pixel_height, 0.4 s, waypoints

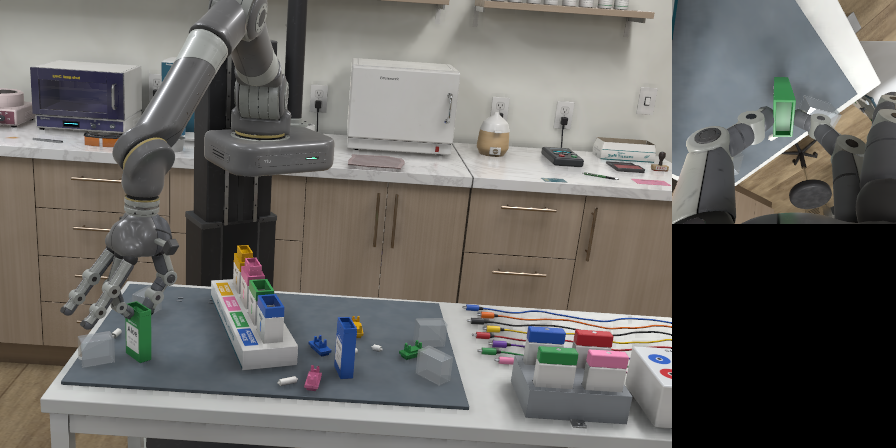R -323 585 1286, -4 100 -4, -72 -6 -69, 17, tips 0 -22 175, 30 112 168, 0 18 177, -30 118 163. Base. Camera 697, 2 30 95, 100 -6 0

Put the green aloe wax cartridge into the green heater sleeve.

R146290138500499500485t500530485i500497502m500455473r500488508 B500500500
